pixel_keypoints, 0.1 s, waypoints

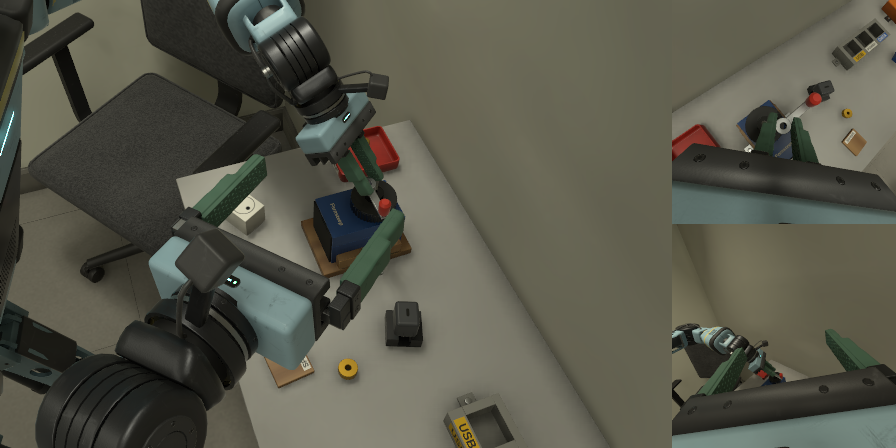R -13 -18 491, 51 -64 57, 86 36 -36, 110. L 46 -62 930, 47 72 50, -50 69 -53, 20. Base. Camera 884, 4 -59 -81

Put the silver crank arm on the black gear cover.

R383636499412420500559512500 L499309505535421510543403502 B500500500
